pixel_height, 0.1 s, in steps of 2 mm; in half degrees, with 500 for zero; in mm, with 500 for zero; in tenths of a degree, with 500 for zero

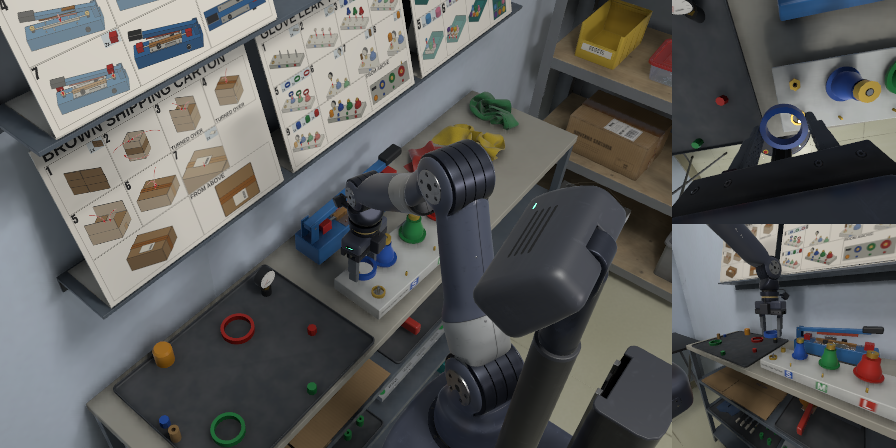R 63 1140 1001, 0 100 -1, 57 1 82, 61. Base. Camera 2114, 0 71 70, 100 0 0

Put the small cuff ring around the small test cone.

R374248492500508500490 B500500500
